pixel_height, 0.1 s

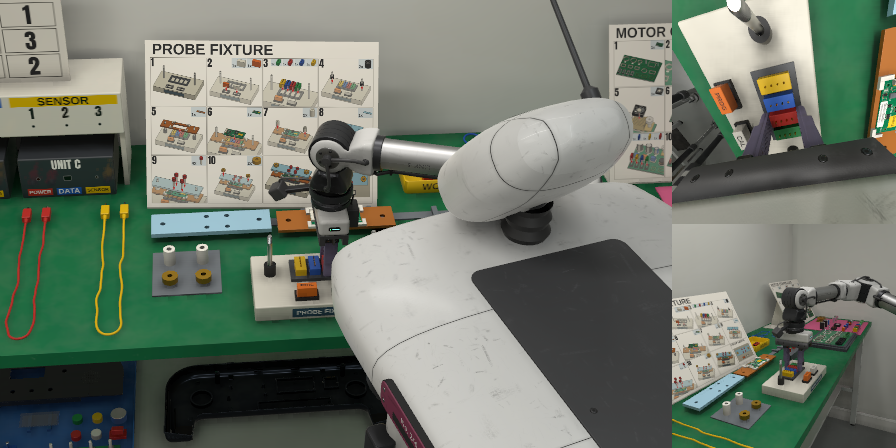R 23 1153 1455, -1 100 0, -12 0 99, 35. Camera 1205, 2 60 80, 100 -3 0

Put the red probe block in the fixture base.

R327260051500500500511
